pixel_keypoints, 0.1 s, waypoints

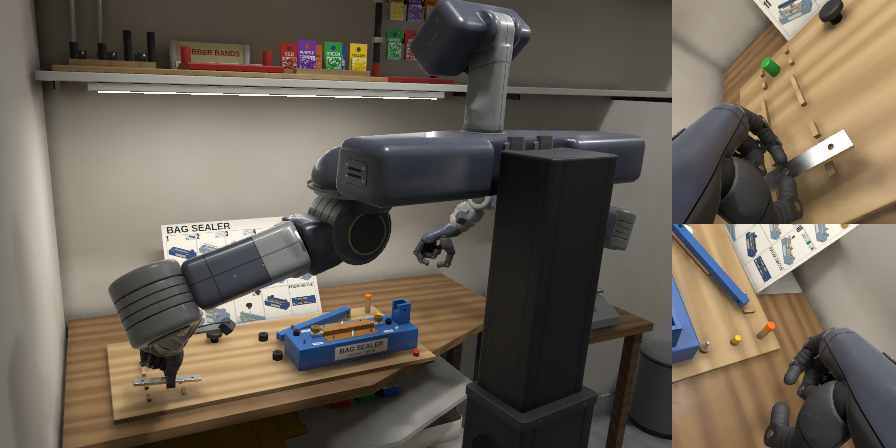R 263 118 1503, -4 97 25, -88 -15 44, 10, tips 17 30 107, 18 65 108, 7 44 74, -10 40 66, -22 39 60. L -351 325 1149, -17 94 29, 44 34 -83, 6, tips 18 -32 107, 19 -60 109, 7 -45 63, -10 -42 56, -22 -41 51. Base. Camera 657, 3 -97 -25

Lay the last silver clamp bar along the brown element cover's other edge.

R599499500603565499589562501t500499500i500500501m500501499r500500500l500500500 L340647501336727504335719499t500492496i501509496m500500500r500498499l500499499 B500500500
